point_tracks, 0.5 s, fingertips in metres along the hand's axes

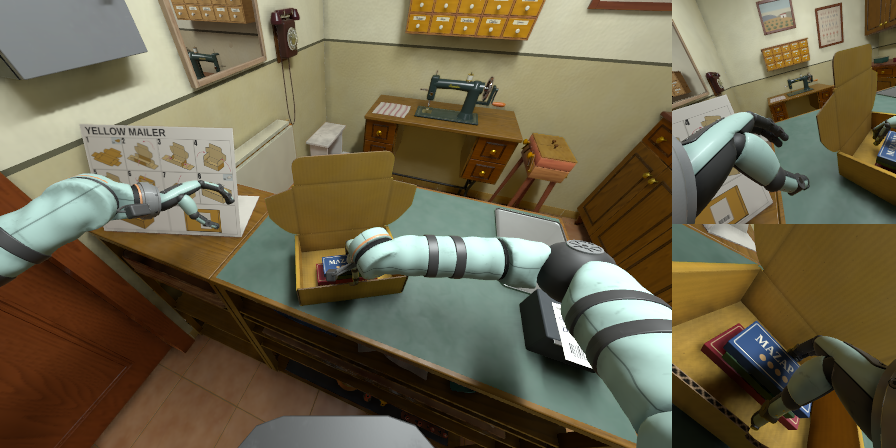R 42 107 607, 1 70 71, -13 -71 70, 80, tips 13 -7 104, 18 86 105, 3 85 105. L -245 -26 519, 59 52 61, -23 84 -49, 52, tips 12 -7 105, 18 -71 105, 4 -72 105. Base. Head 0 40. Camera 543, 0 -70 -71
0: (354.2, 233.6, 0.521)
1: (355.6, 283.3, 0.572)
2: (348.3, 250.0, 0.642)
3 thumb: (0.013, -0.007, 0.104)
4 index: (0.018, 0.086, 0.105)
5 middle: (0.003, 0.085, 0.105)
10: (163.0, 174.9, 0.445)
11: (212.6, 225.1, 0.501)
12: (228.2, 197.5, 0.537)
13 thumb: (0.012, -0.007, 0.105)
14 index: (0.018, -0.071, 0.105)
15 middle: (0.004, -0.072, 0.105)
base: (0.000, 0.000, 0.000)
head: (-0.002, 0.698)

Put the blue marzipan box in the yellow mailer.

0: (353.7, 240.3, 0.538)
1: (355.1, 288.1, 0.588)
2: (348.0, 255.1, 0.658)
3 thumb: (0.013, -0.009, 0.104)
4 index: (0.018, 0.088, 0.104)
5 middle: (0.003, 0.089, 0.105)
10: (183.3, 189.1, 0.501)
11: (236.6, 224.0, 0.542)
12: (242.8, 200.1, 0.586)
13 thumb: (0.012, -0.006, 0.104)
14 index: (0.018, -0.072, 0.105)
head: (0.000, 0.697)
